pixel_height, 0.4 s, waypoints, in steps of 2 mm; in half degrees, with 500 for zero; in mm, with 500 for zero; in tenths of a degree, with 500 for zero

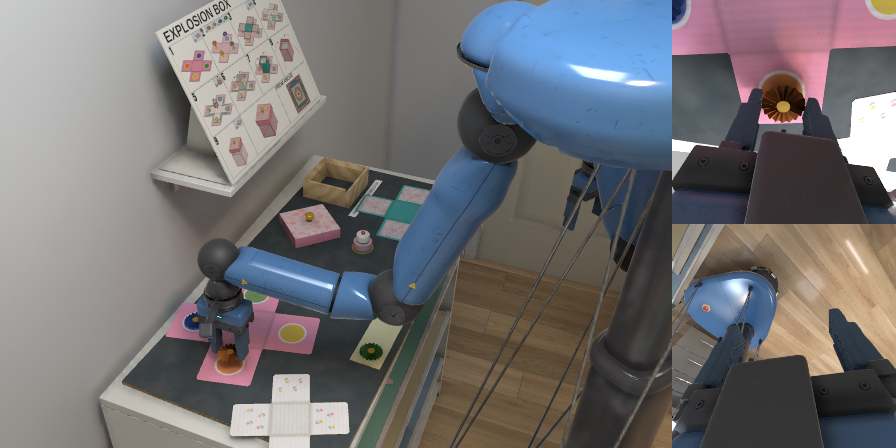R 607 915 1330, 0 100 0, 84 0 54, 94. L -199 959 931, 0 100 0, 93 0 -37, 47. Base. Camera 1881, 1 58 82, 100 -1 0

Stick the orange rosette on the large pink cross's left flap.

R583216483 L227348461500500500498
